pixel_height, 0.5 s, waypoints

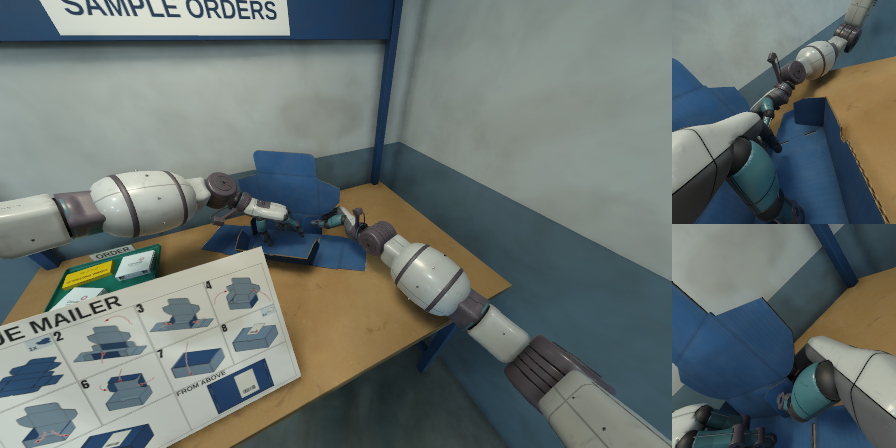R -74 508 619, -95 30 13, 16 10 98, 4, tips 21 54 151, 30 80 153, 6 76 154. L -176 531 563, 22 97 4, -96 23 -15, 62, tips 21 -2 153, 21 -114 155, 9 -54 93. Base. Head 3 40. Camera 567, 0 64 77, 100 0 0

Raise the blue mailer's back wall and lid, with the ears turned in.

R314222056499500500496t501514495i500489497m500488495 L284236040500501496496t500496500i500505500m500500500 B500500500
